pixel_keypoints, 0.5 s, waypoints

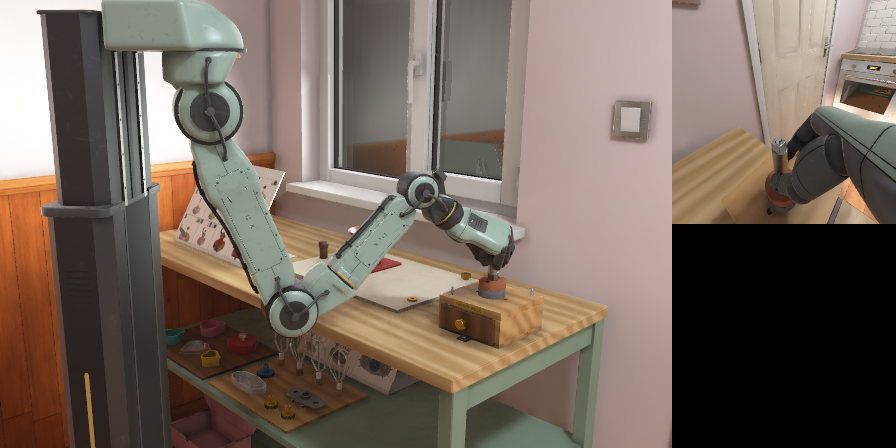R 339 79 1470, 26 66 71, 91 9 -41, 5, tips 20 40 148, 21 73 150, 8 54 76, -14 51 67. Base. Camera 573, 0 -97 -23

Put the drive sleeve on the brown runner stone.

R649503501650556500659557501t503514496i502486495m500499500r500500500 B500500500
